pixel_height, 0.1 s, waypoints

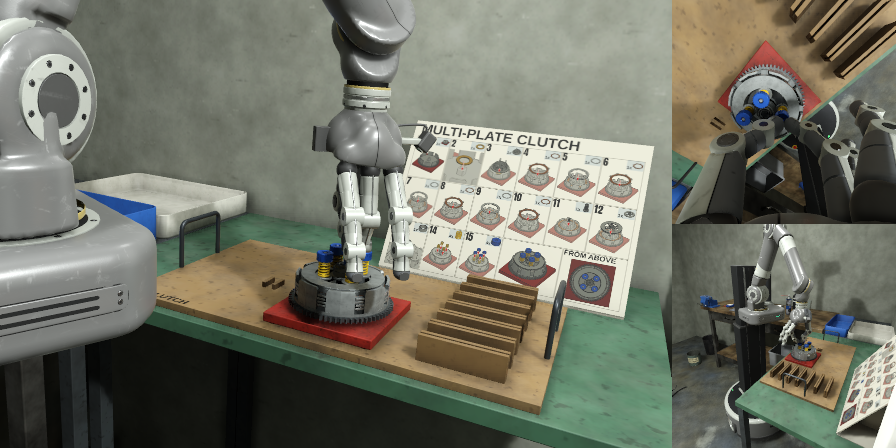R 41 227 777, 0 100 0, 29 0 -96, 0, tips 0 -12 176, 30 94 176, 0 10 179, -30 97 176. Camera 360, 2 25 97, 100 -7 0

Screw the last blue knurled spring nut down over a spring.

R352241132500576499500t500510496i500500500m500484493r500500500
